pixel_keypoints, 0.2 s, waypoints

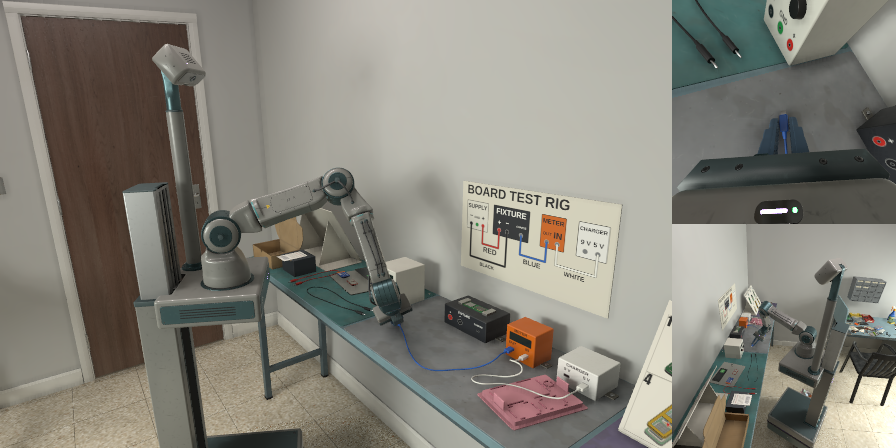R 199 315 1442, 26 53 80, 90 -44 0, 14. Base. Camera 701, -4 -97 -26

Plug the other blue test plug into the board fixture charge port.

R561620503558646502565643503 B500500501
